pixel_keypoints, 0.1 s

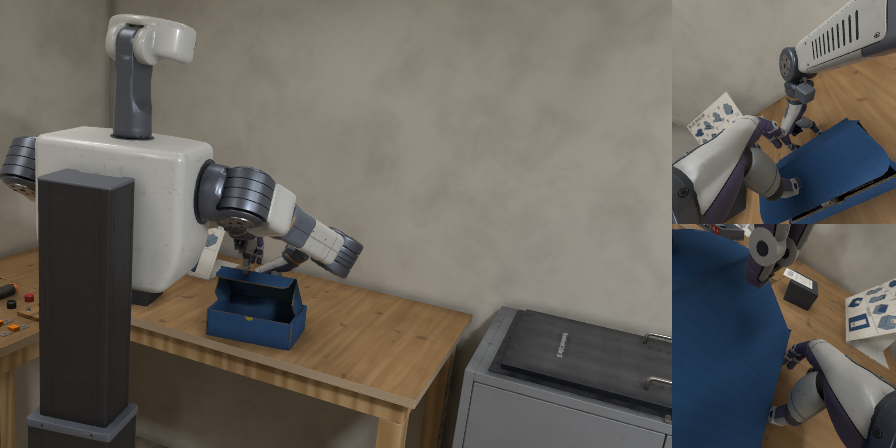R -201 216 1932, -15 99 6, -95 -16 28, 66, tips 15 6 125, 24 87 126, 6 87 125, -10 40 66, -21 39 59. L -218 105 1794, -6 91 41, -22 39 -89, 54, tips 15 -12 124, 24 -81 126, 6 -82 126, -10 -40 66, -21 -39 60. Base. Camera 1630, 10 -96 -26

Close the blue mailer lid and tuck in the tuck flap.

R433551500t501501500i501500500m500500500r500500500l500500500 L416498500410570502419552498t500500500i500500500l500500500 B500500500
